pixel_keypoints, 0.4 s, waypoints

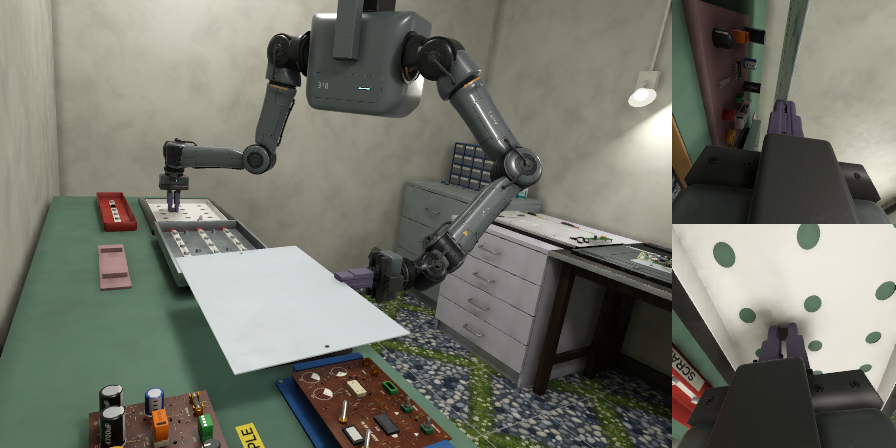R -594 -57 1619, -11 96 24, 88 -2 48, 12. L 12 109 860, -88 3 -48, 10 -97 -24, 1. Base. Camera 414, 11 -96 -24

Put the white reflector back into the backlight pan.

R338402487335451489341451485 L555574500506575500505587499 B500500500
